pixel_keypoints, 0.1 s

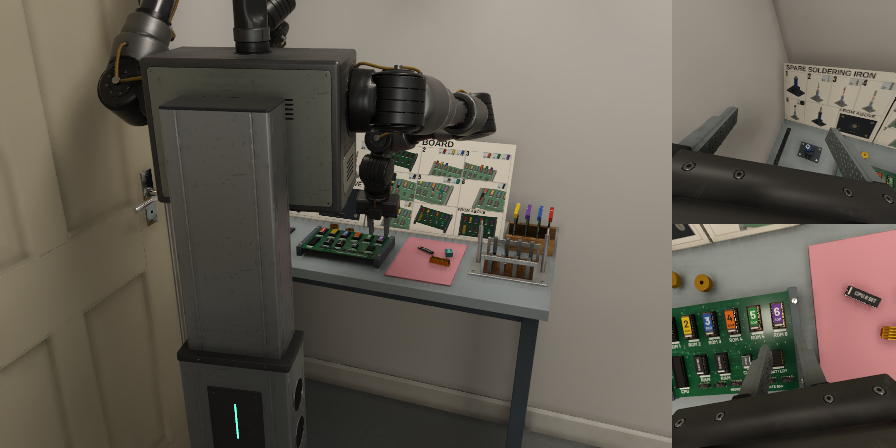R 119 19 1681, 7 75 65, 96 12 -24, 31. L -190 -407 1619, -16 25 96, 91 42 4, 110. Base. Camera 749, -1 -92 -39

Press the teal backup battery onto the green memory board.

R565466487557508495575510497 L431236499450287500406256499 B500500500
